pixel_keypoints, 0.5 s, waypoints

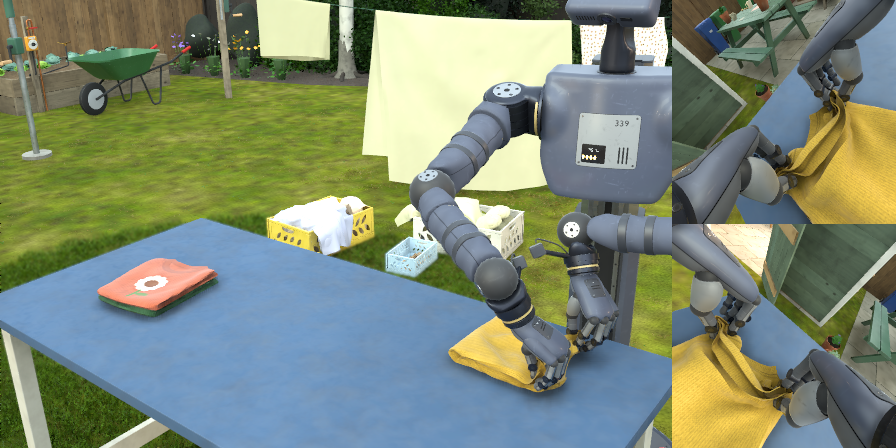R 373 274 1357, -1 84 55, 90 24 -35, 0, tips 15 37 123, 22 51 126, 3 47 125, -12 47 122, -28 49 109. L 469 234 1451, -13 89 43, -38 -45 81, 3, tips 16 -32 124, 21 -51 126, 4 -50 126, -13 -47 122, -28 -49 109. Base. Camera 785, -4 -93 -35

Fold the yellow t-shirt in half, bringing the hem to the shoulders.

R709619496694695495706700495t506542475i496471484m503488492r500500500l500500500 L751573497733650494739657497t506452473i496528485m501513492r500500500l500500500 B500500500
